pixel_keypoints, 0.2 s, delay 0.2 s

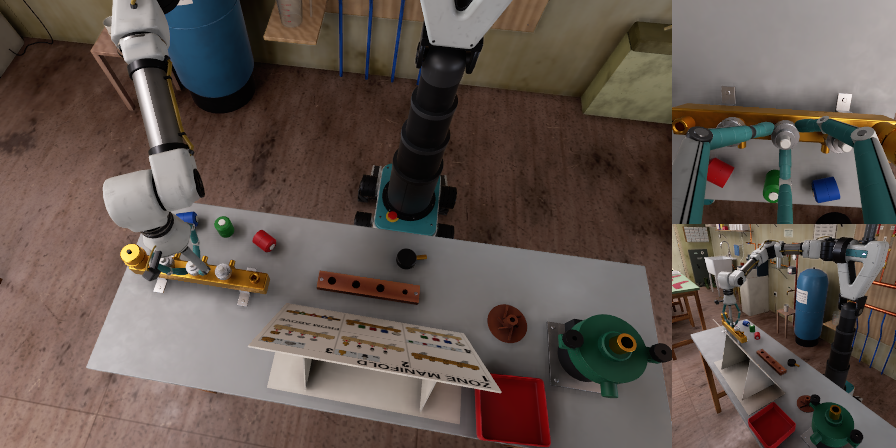R -307 92 917, 2 45 89, -81 -52 28, 27, tips 0 -19 198, 20 10 199, -15 11 199. Base. Camera 947, -2 -45 -89

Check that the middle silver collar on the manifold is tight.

R339528500363569501354553499t500520493i469487488m524482489 B500500500
